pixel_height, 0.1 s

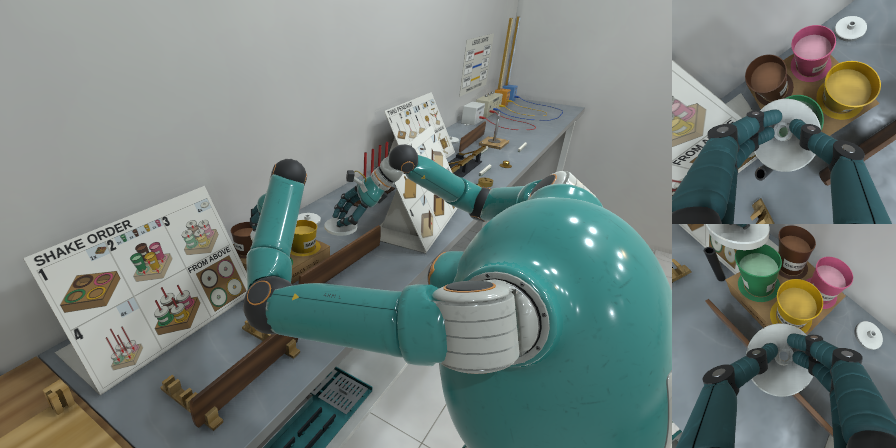R 12 564 1070, -66 75 9, -11 -21 97, 12, tips 0 -15 145, 12 12 145, -12 17 147. L -169 541 991, -30 79 54, 95 19 26, 11, tips 0 15 145, 12 -10 145, -12 -18 147. Base. Camera 722, 0 48 88, 100 0 0

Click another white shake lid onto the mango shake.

R340217158500500500488t500505498i500500500m500492497 L271224169500501501489t500496498i500500500m500508498 B500500500
